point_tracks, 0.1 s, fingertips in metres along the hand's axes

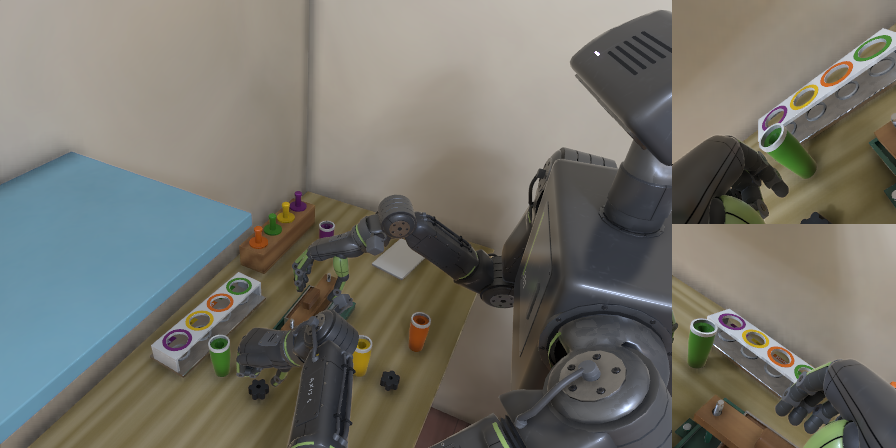R -38 132 1021, -26 89 38, -94 -32 11, 49, tips 15 15 124, 21 79 126, 4 79 125, -13 78 122, -27 80 109. L -136 264 918, -22 75 62, 88 43 -20, 29, tips 15 -16 124, 15 -76 125, 6 -43 73, -10 -40 65, -22 -39 59. Base. Camera 817, 5 -82 -58
0: (331.0, 236.0, 0.975)
1: (331.9, 294.7, 1.017)
2: (299.7, 283.3, 1.024)
3 thumb: (0.015, 0.015, 0.124)
4 index: (0.021, 0.079, 0.126)
5 middle: (0.004, 0.079, 0.125)
6 ring: (-0.013, 0.078, 0.122)
7 little: (-0.027, 0.080, 0.109)
10: (268.7, 328.4, 0.844)
11: (270.9, 376.9, 0.913)
12: (247.8, 363.8, 0.923)
13 thumb: (0.015, -0.016, 0.124)
14 index: (0.015, -0.076, 0.125)
15 middle: (0.006, -0.043, 0.073)
16 ring: (-0.010, -0.040, 0.065)
17 little: (-0.022, -0.039, 0.059)
base: (0.000, 0.000, 0.000)

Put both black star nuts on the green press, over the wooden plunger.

0: (341.8, 238.4, 0.966)
1: (338.8, 296.5, 1.012)
2: (305.7, 285.5, 1.008)
3 thumb: (0.015, 0.014, 0.124)
4 index: (0.021, 0.078, 0.126)
6 ring: (-0.013, 0.079, 0.122)
7 little: (-0.027, 0.081, 0.109)
10: (268.1, 330.1, 0.846)
11: (271.4, 378.5, 0.915)
12: (247.6, 365.2, 0.925)
13 thumb: (0.015, -0.015, 0.124)
14 index: (0.015, -0.078, 0.125)
15 middle: (0.006, -0.044, 0.074)
16 ring: (-0.010, -0.040, 0.066)
17 little: (-0.022, -0.039, 0.060)
